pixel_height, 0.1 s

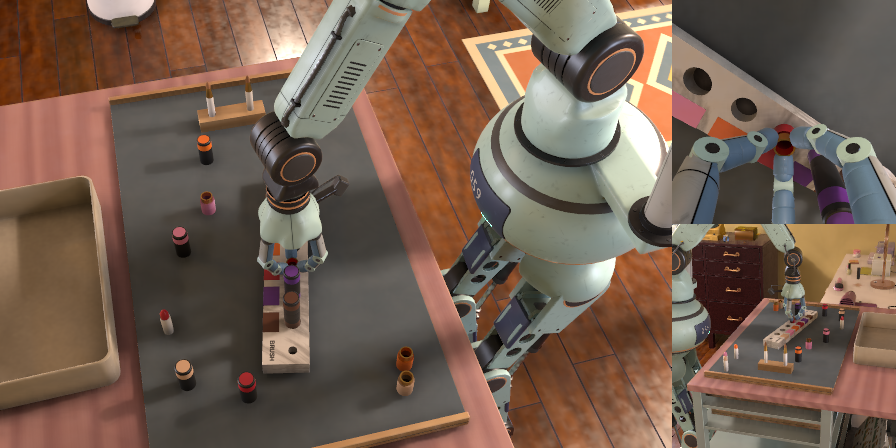R -50 1012 706, 1 100 0, 13 0 -99, 14, tips 0 -14 146, 13 7 146, -13 7 146. Base. Camera 1073, 1 79 61, 100 -2 0

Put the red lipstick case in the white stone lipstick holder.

R291260061500499500487t500507497i490495495m510495495
